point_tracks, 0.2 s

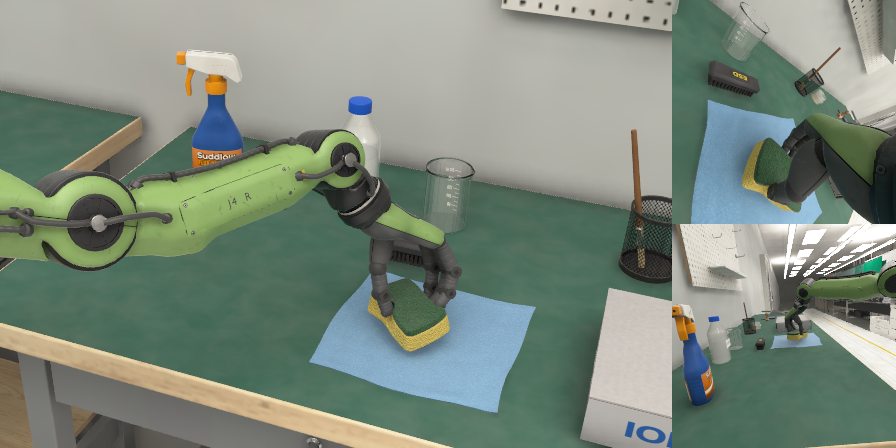R 91 94 1116, 7 96 27, 90 -17 40, 44, tips 15 15 125, 21 74 126, 4 74 126, -12 74 122. Camera 674, 4 -87 -49
0: (404.0, 204.8, 1.085)
1: (386.1, 304.1, 1.104)
2: (431.0, 293.3, 1.129)
3: (0.015, 0.015, 0.125)
4: (0.021, 0.074, 0.126)
5: (0.004, 0.074, 0.126)
6: (-0.012, 0.074, 0.122)

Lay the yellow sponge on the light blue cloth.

0: (406.1, 217.5, 1.089)
1: (394.9, 314.9, 1.112)
2: (428.6, 305.9, 1.131)
3: (0.015, 0.023, 0.124)
4: (0.021, 0.072, 0.126)
5: (0.004, 0.071, 0.125)
6: (-0.012, 0.074, 0.121)
